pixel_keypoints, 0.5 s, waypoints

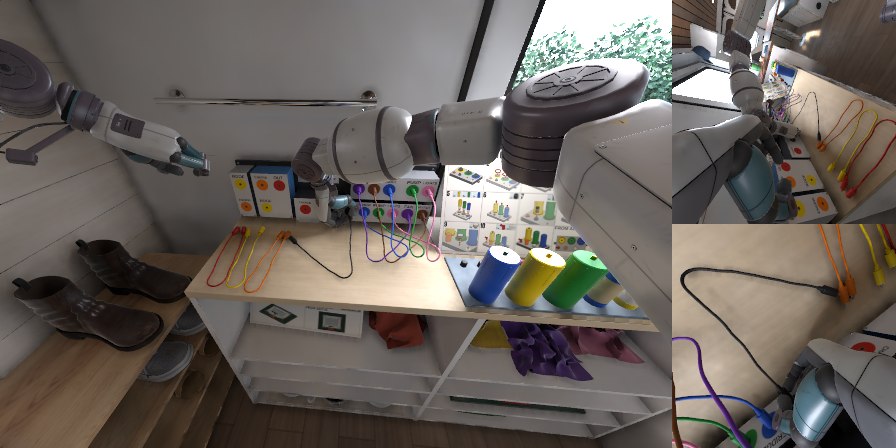R 52 -28 744, 78 20 59, -57 62 54, 0, tips 27 45 133, 27 73 135, 9 56 78. L -336 -120 520, 5 25 97, -100 -5 7, 14, tips 25 -34 134, 26 -82 135, 9 -55 93. Base. Head 0 35. Camera 456, 0 -81 -58

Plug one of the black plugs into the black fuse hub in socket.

R486469512516480511513486511t502527482i505474483m500500500 L312374503351421502361422503t500500500i500500500m500500500 B500500500
